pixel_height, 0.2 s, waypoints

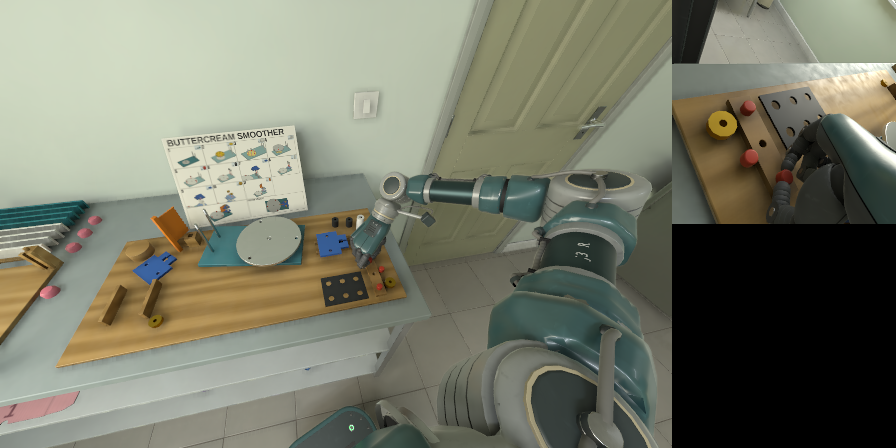R 91 535 365, 0 100 0, -70 0 -71, 3, tips 17 32 106, 19 58 108, 6 44 73, -10 40 65, -21 39 59. Base. Head -29 46. Camera 550, 0 72 69, 100 0 0

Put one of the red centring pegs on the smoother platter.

R367260019500500500497t501507497i501493496m500500498r500500497l501500498 B500500500 E501500
